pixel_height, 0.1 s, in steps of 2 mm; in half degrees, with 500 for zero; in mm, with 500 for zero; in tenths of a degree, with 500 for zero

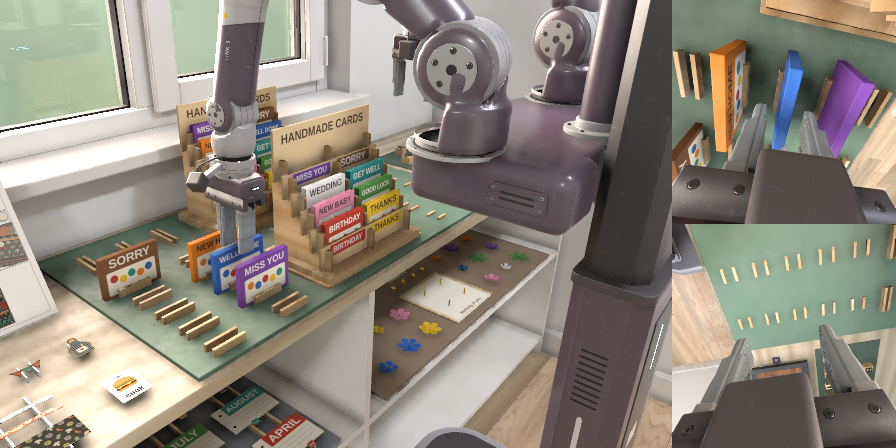R 175 268 1297, -1 100 0, -76 0 65, 70. L -165 440 889, -3 100 -3, 76 0 -65, 36. Base. Camera 1289, 0 42 91, 100 -1 0

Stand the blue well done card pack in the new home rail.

R412092510 L236241425500500500464 B500500500
